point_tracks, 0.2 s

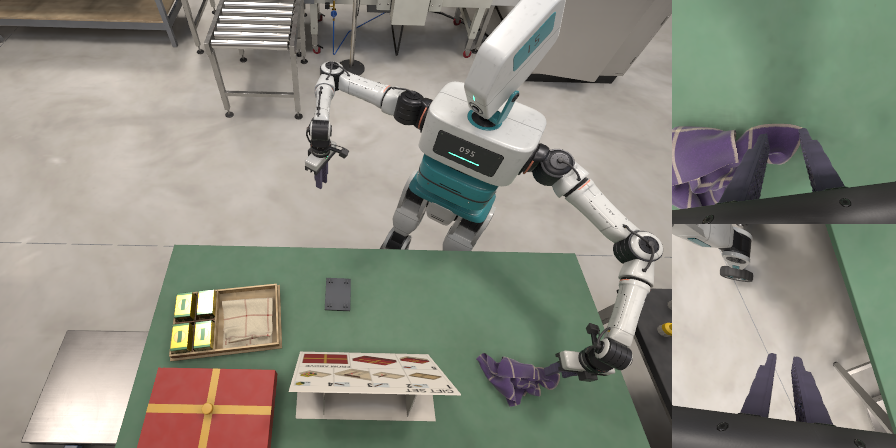R -54 -156 1335, -2 53 85, -53 71 -46, 22. L 693 466 1120, -3 53 85, 99 11 -3, 41. Base. Camera 2017, 2 -53 -84
0: (320.1, 159.5, 1.233)
1: (323.6, 177.8, 1.344)
2: (317.4, 185.1, 1.325)
10: (579.0, 363.8, 1.018)
11: (565.7, 372.5, 1.119)
12: (545.9, 370.1, 1.121)
base: (0.000, 0.000, 0.000)

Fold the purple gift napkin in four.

10: (579.1, 363.7, 1.018)
11: (565.8, 372.5, 1.118)
12: (546.0, 370.1, 1.120)
base: (0.000, 0.000, 0.001)
